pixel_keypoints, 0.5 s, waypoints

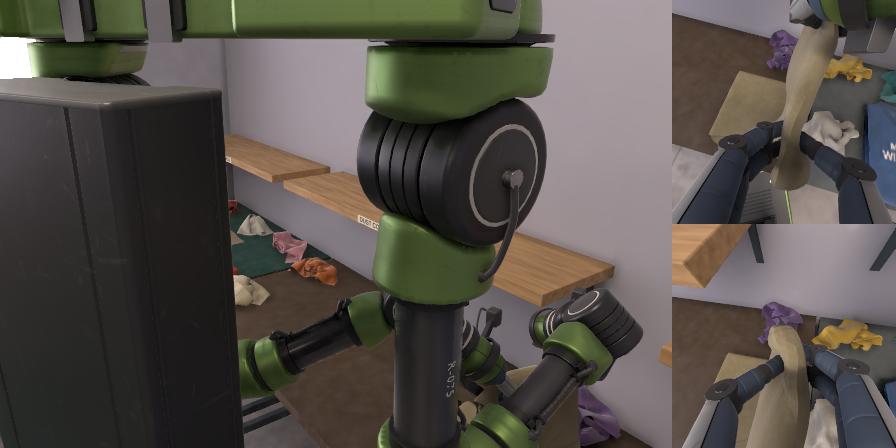R 403 232 917, 44 50 74, 77 22 -60, 4, tips 0 -5 142, 12 16 146, -12 15 145. L 244 264 824, 41 63 66, 71 24 -67, 2, tips 0 18 144, 12 -2 146, -12 -1 146. Base. Camera 1607, 0 -94 -33

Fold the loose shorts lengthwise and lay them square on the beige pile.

R718660501722692499733699503t500516492i500483493m500486494 L633695501657751503647744499t500478490i500517491m500517491 B484441532
